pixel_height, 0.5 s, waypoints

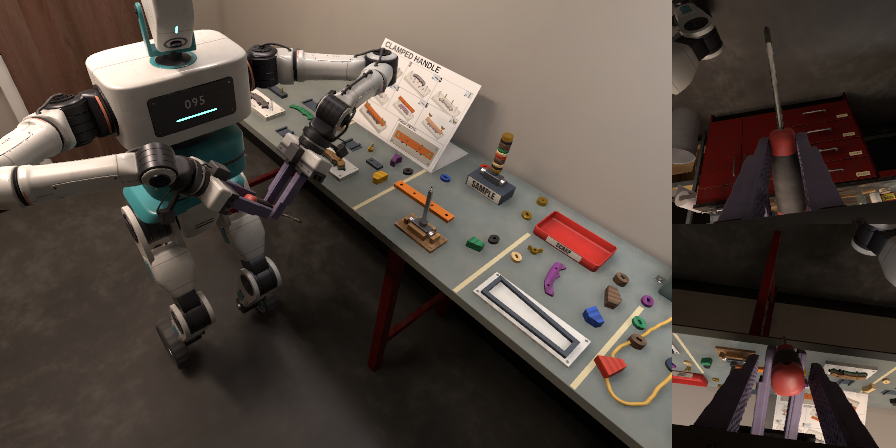R -143 665 741, 55 71 44, -63 0 78, 56. L -116 701 765, -52 75 -41, 62 0 -79, 28. Base. Camera 889, 3 70 72, 100 -5 0

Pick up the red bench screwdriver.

R258204218500500500460 L270208188500500500472 B500500500
